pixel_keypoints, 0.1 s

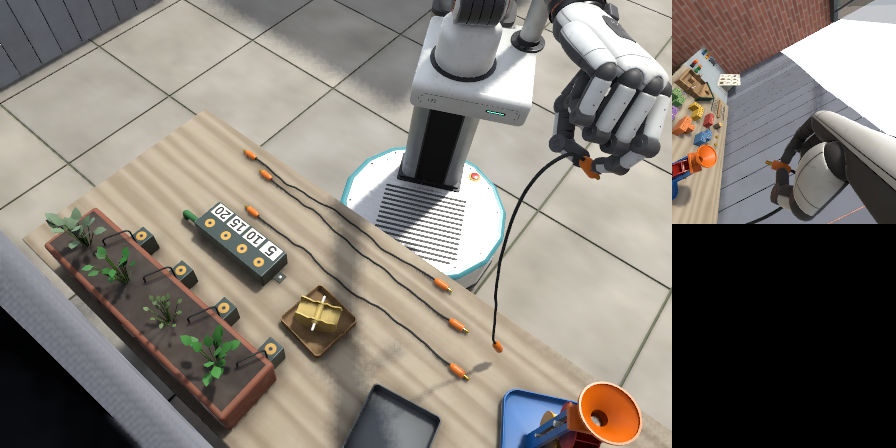R 311 -65 640, -22 93 30, 44 37 -82, 1, tips 25 49 155, 26 78 157, 9 64 88, -14 61 78, -32 60 71. Base. Camera 1086, 1 -55 -83

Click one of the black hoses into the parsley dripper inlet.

R784274500741417497752423503t502513494i502487493m500500500r500500500l501501500 B500500500
